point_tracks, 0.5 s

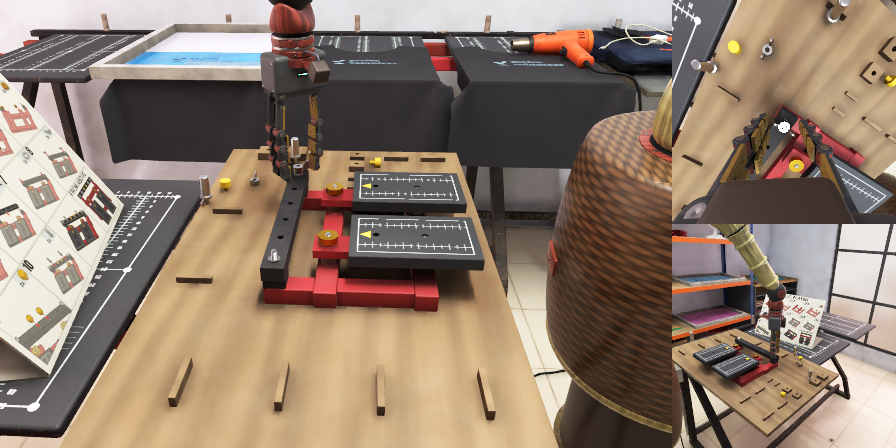R -63 -104 911, 1 87 49, 84 -28 48, 49. Camera 461, -1 -87 -50
0: (293.9, 89.1, 0.852)
1: (278.8, 165.2, 0.894)
2: (314.6, 156.0, 0.927)

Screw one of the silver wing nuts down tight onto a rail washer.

0: (294.1, 89.1, 0.852)
1: (298.6, 168.9, 0.881)
2: (295.5, 152.9, 0.940)
